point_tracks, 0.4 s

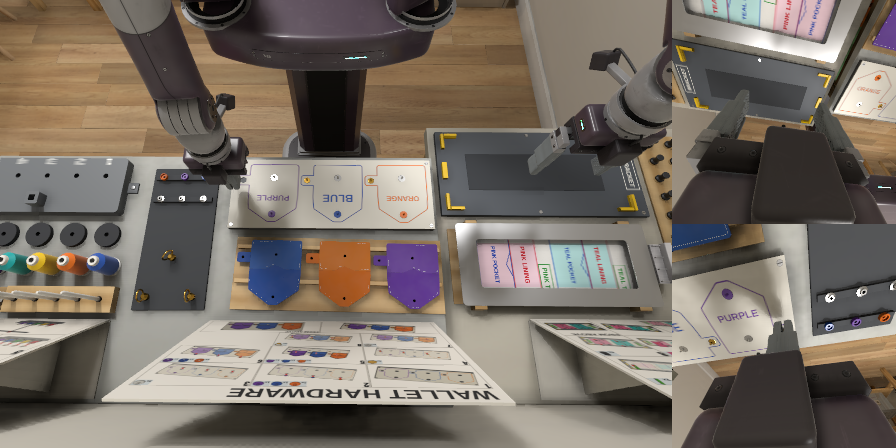R -204 -85 688, 0 32 95, -100 -1 0, 2. L 376 -97 563, 0 32 95, -100 -1 1, 94. Base. Camera 682, 0 -32 -95
0: (211.6, 148.2, 0.574)
1: (237.6, 179.9, 0.688)
2: (226.4, 179.8, 0.688)
10: (625.3, 118.6, 0.450)
11: (531.6, 162.9, 0.564)
12: (602.2, 163.5, 0.563)
base: (0.000, 0.000, 0.000)

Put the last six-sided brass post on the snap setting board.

0: (220.6, 147.6, 0.596)
1: (244.2, 178.0, 0.710)
2: (234.3, 178.0, 0.710)
10: (625.1, 119.1, 0.450)
11: (531.5, 163.5, 0.564)
12: (602.1, 164.0, 0.563)
